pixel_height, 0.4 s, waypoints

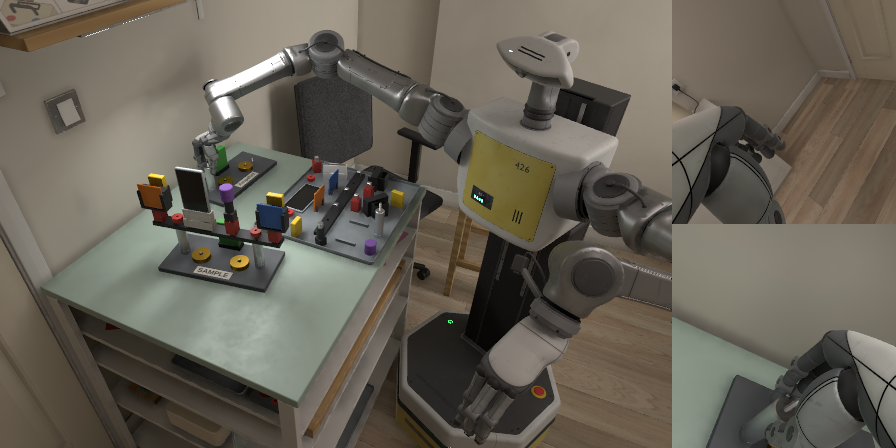R -394 774 1290, 0 100 0, -77 0 64, 17, tips 16 33 134, 25 67 135, 6 65 135, -11 47 60. L 232 638 408, 0 100 0, 79 0 62, 104, tips 9 10 133, 25 -112 135, 6 -113 135, -11 -113 131. Base. Camera 872, 0 61 79, 100 0 0

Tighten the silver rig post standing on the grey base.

R208168098500500500501t500499500i500501500m499500500r500500500 L491398233 B500500500
